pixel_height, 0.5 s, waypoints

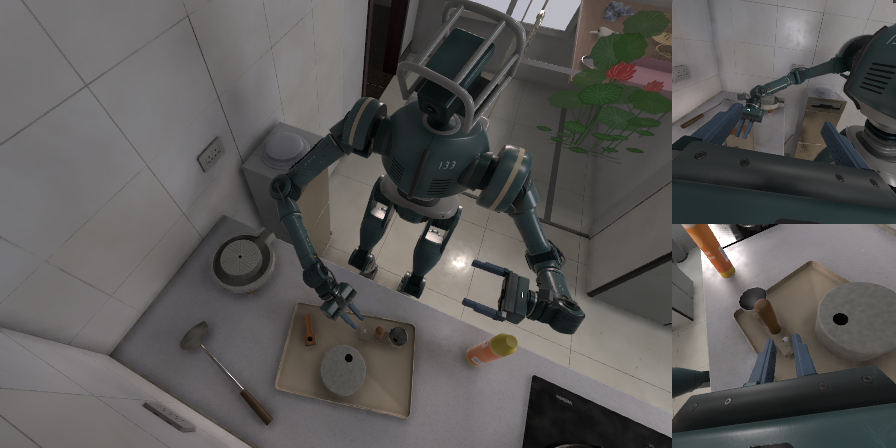R 61 997 255, 60 64 -48, -63 1 -78, 24. L 340 749 287, -90 7 43, 44 11 89, 110. Base. Camera 1101, 0 85 52, 100 0 0

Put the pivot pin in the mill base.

R363330053500501500500 L472282353 B500500500
